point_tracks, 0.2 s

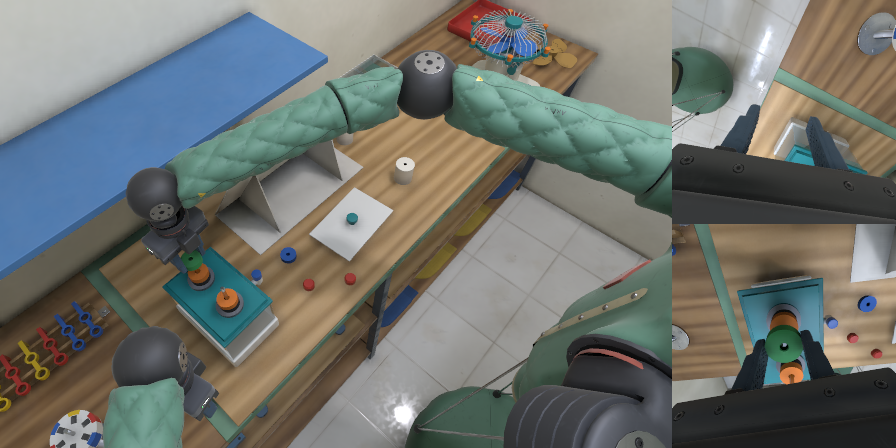R -296 70 895, 0 57 82, 59 -67 46, 40. L -237 293 734, 0 56 83, -87 -40 27, 56. Base. Camera 1021, 0 -57 -82
0: (171.0, 223.8, 0.796)
1: (178.3, 267.7, 0.881)
2: (200.1, 247.0, 0.908)
10: (171.0, 379.3, 0.635)
11: (175.4, 387.4, 0.744)
12: (211.4, 410.8, 0.723)
base: (0.000, 0.000, 0.000)

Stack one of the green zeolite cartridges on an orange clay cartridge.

0: (174.4, 230.3, 0.812)
1: (182.9, 271.1, 0.899)
2: (200.9, 253.8, 0.922)
10: (170.9, 379.6, 0.635)
11: (175.3, 387.5, 0.744)
12: (211.3, 410.9, 0.723)
